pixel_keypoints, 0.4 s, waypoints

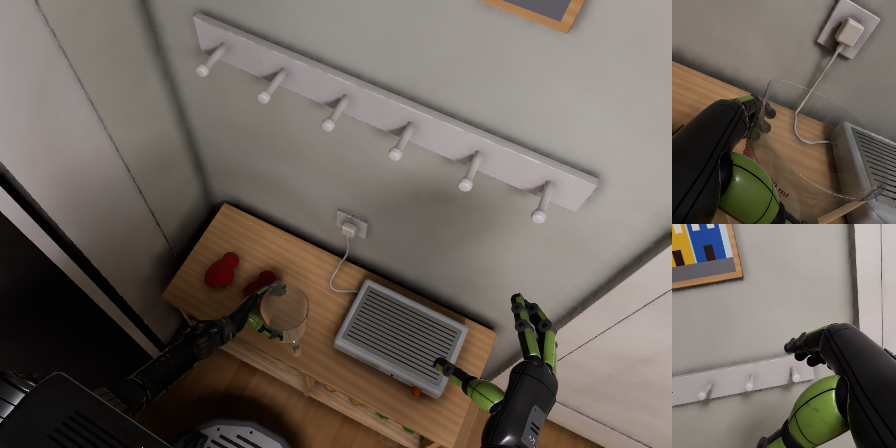R 171 132 690, -28 -51 81, 76 -64 -14, 96, tips 15 -12 123, 21 106 124, 4 106 125, -13 107 122, -28 104 102. L -138 229 1479, 87 26 42, -7 90 -43, 96, tips 15 11 122, 20 -119 115, 4 -111 123, -13 -109 121, -28 -109 99. Camera 1526, 3 -44 -90

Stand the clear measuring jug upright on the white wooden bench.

R700783500 L400621506t501477503i501504502m500514502r500501501l500500500
